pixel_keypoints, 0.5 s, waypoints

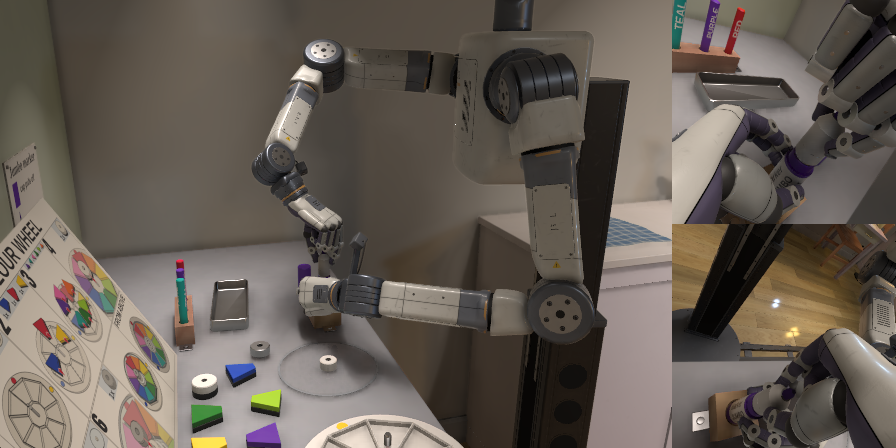R -25 71 1187, 0 96 29, 94 10 -33, 10, tips 16 29 124, 16 63 126, 7 45 62, -10 43 56, -22 42 51. L -26 140 1204, 13 16 98, 99 4 -14, 23, tips 15 -28 124, 24 -66 125, 7 -66 125, -10 -43 56, -22 -41 51. Camera 568, 0 -95 -30

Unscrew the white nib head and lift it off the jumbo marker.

R487466501484549492491547512t501518494i502481494m500500500r500500500l500500500 L478592500494597501481595499t504459480i497521492m499520491r500500499l501501501
